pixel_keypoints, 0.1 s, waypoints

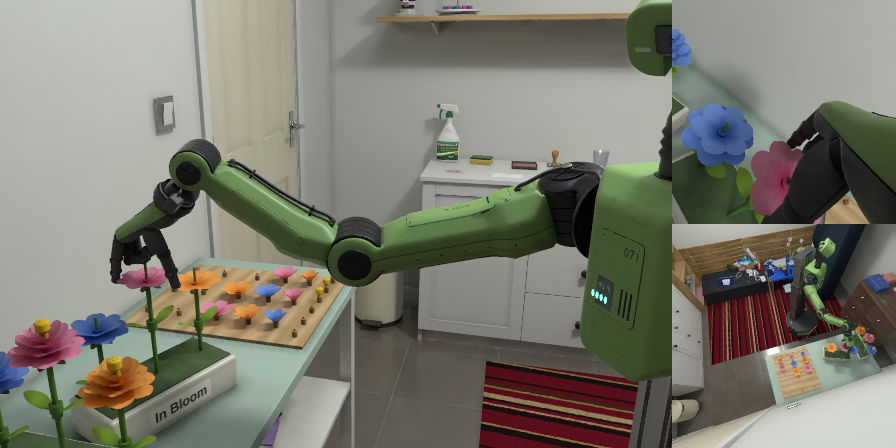R -318 91 1008, 2 94 35, -98 -6 20, 63, tips 15 -7 124, 15 100 125, 6 43 70, -10 40 65. Base. Camera 643, -1 -95 -30

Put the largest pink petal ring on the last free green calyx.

R298468497329573497287568497t500500500i500499500m500502510r500500499 B500500501
